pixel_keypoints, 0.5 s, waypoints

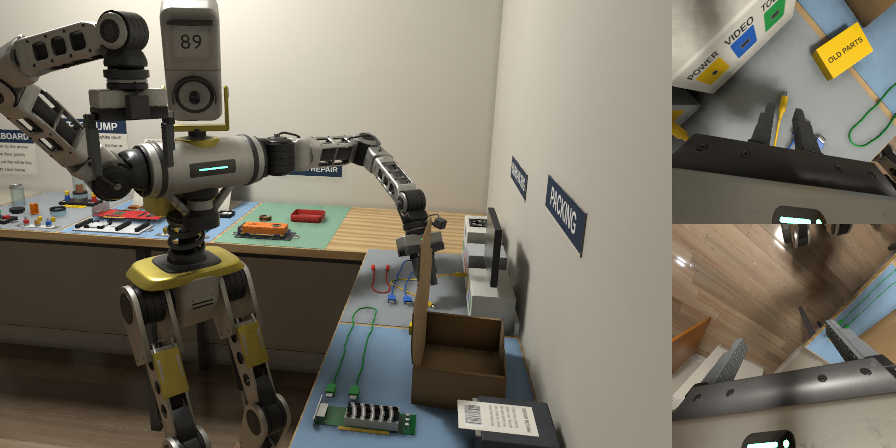R -336 -101 976, -1 96 27, 77 -17 62, 110. L 231 145 1483, 17 97 -15, -92 10 -39, 26. Base. Camera 596, 1 -96 -27

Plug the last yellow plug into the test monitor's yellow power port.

R293298500 L583543502583614502598610502 B500500500
